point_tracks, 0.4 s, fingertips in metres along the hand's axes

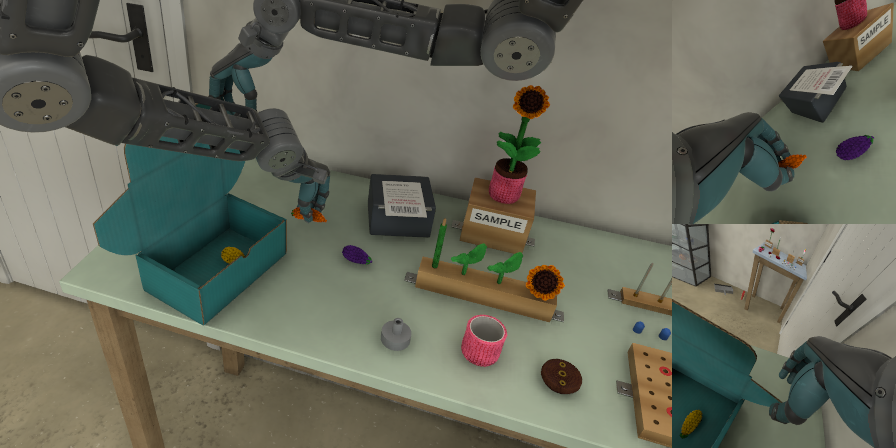R -176 -186 972, 1 88 48, -84 -26 49, 39, tips 15 20 124, 21 74 126, 4 74 125, -12 75 122. L -46 -20 1019, -7 79 61, -45 52 -73, 7, tips 16 -37 123, 21 -58 125, 4 -59 125, -12 -55 122. Base. Camera 1452, 5 -79 -61
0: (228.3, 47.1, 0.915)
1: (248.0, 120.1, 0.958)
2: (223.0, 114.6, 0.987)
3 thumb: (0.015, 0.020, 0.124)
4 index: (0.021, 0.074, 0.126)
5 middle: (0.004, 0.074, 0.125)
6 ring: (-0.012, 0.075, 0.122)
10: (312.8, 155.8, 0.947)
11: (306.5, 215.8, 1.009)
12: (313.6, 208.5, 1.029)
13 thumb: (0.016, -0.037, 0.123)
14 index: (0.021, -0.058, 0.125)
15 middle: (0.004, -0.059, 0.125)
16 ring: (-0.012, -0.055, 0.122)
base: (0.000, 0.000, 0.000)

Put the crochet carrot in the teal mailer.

0: (228.2, 47.2, 0.915)
1: (248.1, 120.2, 0.958)
2: (222.9, 114.7, 0.986)
5 middle: (0.004, 0.073, 0.125)
10: (314.2, 131.9, 0.918)
11: (307.7, 195.2, 0.981)
12: (314.8, 188.2, 1.000)
13 thumb: (0.015, -0.036, 0.123)
14 index: (0.021, -0.057, 0.125)
15 middle: (0.004, -0.058, 0.125)
16 ring: (-0.012, -0.053, 0.122)
